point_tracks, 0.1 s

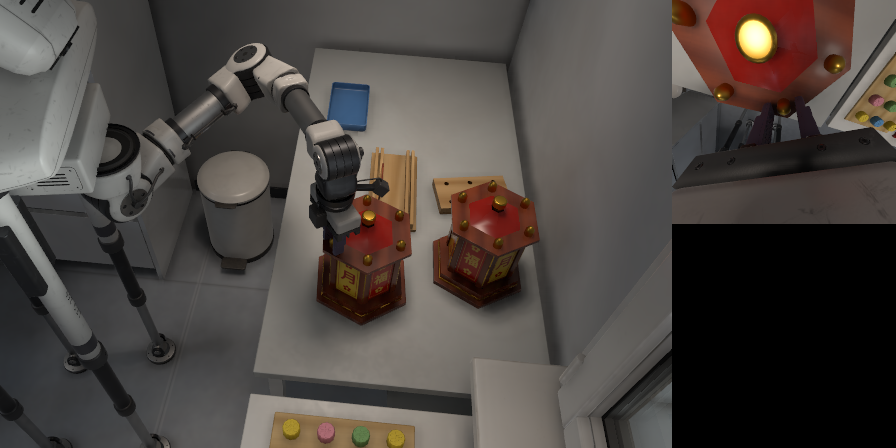R -5 33 1135, -3 63 78, 46 70 -55, 31. Base. Camera 1102, 3 -63 -78
0: (334.2, 198.8, 1.042)
1: (326.4, 230.8, 1.149)
2: (338.5, 249.5, 1.122)
base: (0.000, 0.000, 0.000)

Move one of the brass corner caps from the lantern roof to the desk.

0: (334.4, 199.9, 1.046)
1: (326.6, 231.7, 1.153)
2: (338.7, 250.3, 1.125)
